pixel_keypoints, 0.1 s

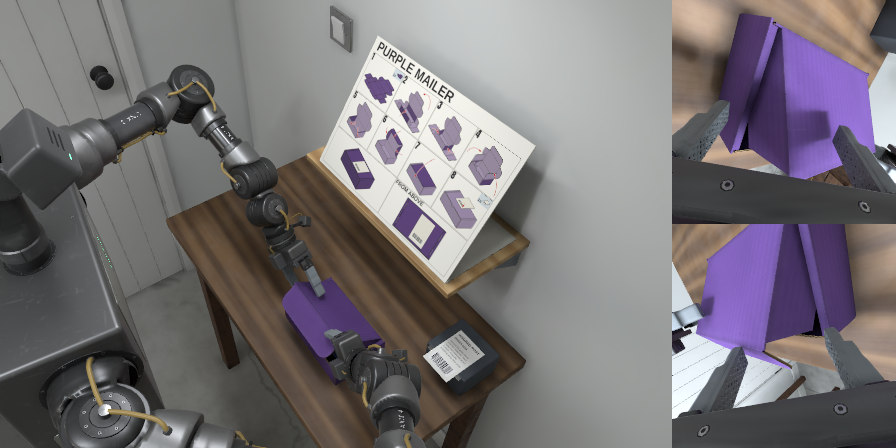R 3 272 1224, -34 2 94, 35 93 11, 76. L -68 149 1355, 42 86 29, 54 2 -84, 102. Base. Camera 1212, 0 -67 -74

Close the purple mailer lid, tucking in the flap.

R522707501494661501507718501 L460537508496607513466594514 B500500500
